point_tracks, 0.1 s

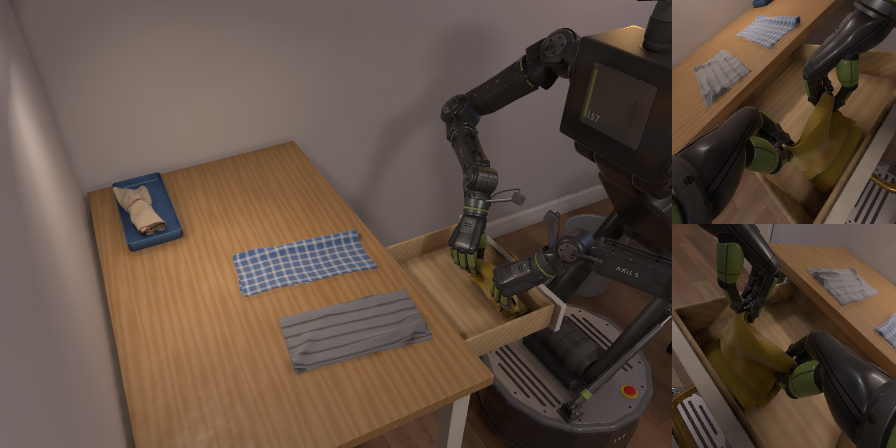R 350 112 1380, 25 83 50, -62 53 -58, 0, tips 18 41 122, 21 57 125, 3 47 126, -13 47 122, -27 49 109. L 392 161 1278, 10 63 77, 100 -4 -9, 0, tips 14 -40 123, 23 -54 127, 4 -46 123, -12 -47 121, -27 -49 109. Base. Camera 1672, -4 -80 -60
0: (469.5, 228.3, 1.320)
1: (477.3, 265.7, 1.386)
2: (473.5, 270.3, 1.374)
3: (0.018, 0.041, 0.122)
4: (0.021, 0.057, 0.125)
5: (0.003, 0.047, 0.126)
6: (-0.013, 0.047, 0.122)
7: (-0.027, 0.049, 0.109)
10: (512.4, 263.0, 1.186)
11: (508.9, 292.5, 1.277)
12: (500.1, 292.8, 1.279)
13: (0.014, -0.040, 0.123)
14: (0.023, -0.054, 0.127)
15: (0.004, -0.046, 0.123)
16: (-0.012, -0.047, 0.121)
17: (-0.027, -0.049, 0.109)
base: (0.000, 0.000, 0.000)

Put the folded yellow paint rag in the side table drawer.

0: (466.0, 231.5, 1.321)
1: (474.0, 268.6, 1.387)
2: (470.2, 273.3, 1.376)
3: (0.017, 0.053, 0.118)
4: (0.020, 0.050, 0.122)
5: (0.004, 0.042, 0.123)
10: (507.7, 267.3, 1.187)
11: (504.4, 296.6, 1.279)
12: (495.6, 296.9, 1.281)
13: (0.017, -0.056, 0.117)
14: (0.020, -0.041, 0.121)
15: (0.004, -0.045, 0.122)
16: (-0.012, -0.048, 0.122)
